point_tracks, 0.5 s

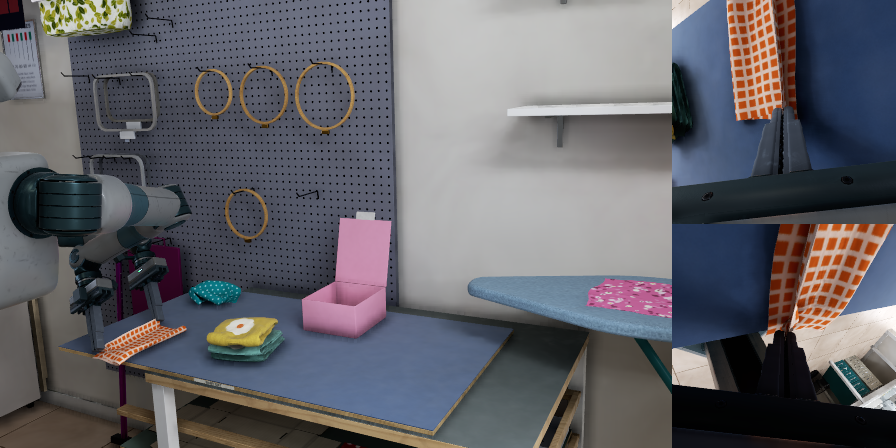R -617 316 1712, 29 85 -44, 76 -48 -44, 2. L -514 271 1911, 33 86 -39, -75 49 45, 1. Base. Camera 657, -4 -98 -20
0: (91.2, 303.1, 1.765)
1: (94.5, 346.6, 1.717)
2: (99.5, 343.2, 1.707)
10: (148.3, 279.6, 1.958)
11: (154.9, 318.3, 1.916)
12: (159.6, 315.2, 1.906)
base: (0.000, 0.000, 0.000)

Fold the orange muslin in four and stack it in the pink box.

0: (91.3, 303.9, 1.765)
1: (94.8, 347.3, 1.716)
2: (99.5, 344.1, 1.708)
10: (148.4, 280.0, 1.958)
11: (155.2, 318.6, 1.916)
12: (159.6, 315.7, 1.907)
